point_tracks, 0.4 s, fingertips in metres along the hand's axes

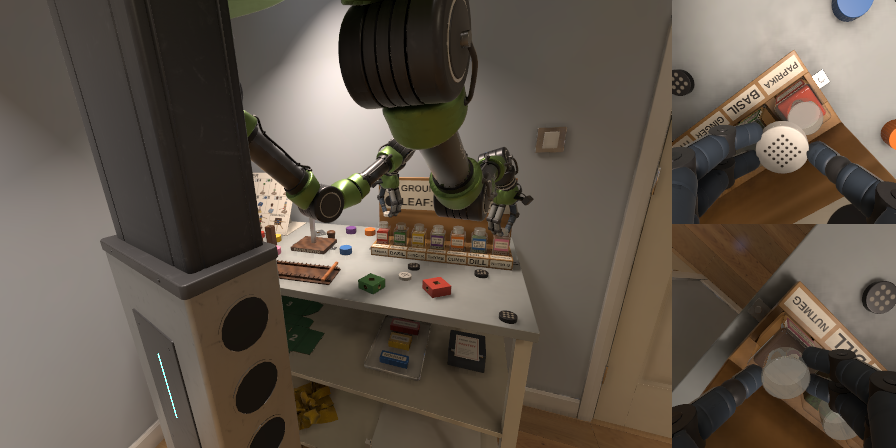R 542 18 1002, 6 95 32, -90 19 -39, 28, tips 0 -23 146, 12 22 146, -12 22 147. L 194 -48 1131, 7 95 32, -43 -26 86, 33, tips 0 26 145, 12 -24 147, -12 -25 146. Base. Camera 478, -6 -95 -31
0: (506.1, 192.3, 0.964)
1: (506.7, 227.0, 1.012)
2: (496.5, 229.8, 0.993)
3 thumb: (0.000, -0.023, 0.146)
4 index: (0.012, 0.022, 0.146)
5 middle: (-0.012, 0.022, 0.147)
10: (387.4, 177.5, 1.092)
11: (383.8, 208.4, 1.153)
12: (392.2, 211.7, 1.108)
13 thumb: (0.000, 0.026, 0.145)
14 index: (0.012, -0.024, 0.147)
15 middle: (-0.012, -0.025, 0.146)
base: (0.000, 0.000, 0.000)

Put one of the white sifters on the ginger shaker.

0: (506.1, 191.8, 0.964)
1: (507.8, 226.3, 1.012)
2: (495.9, 229.7, 0.991)
3 thumb: (0.000, -0.028, 0.146)
4 index: (0.012, 0.026, 0.147)
5 middle: (-0.012, 0.027, 0.147)
10: (411.9, 174.9, 1.062)
11: (408.7, 207.4, 1.115)
12: (414.6, 209.8, 1.081)
13 thumb: (0.000, 0.021, 0.144)
14 index: (0.012, -0.020, 0.146)
15 middle: (-0.012, -0.020, 0.145)
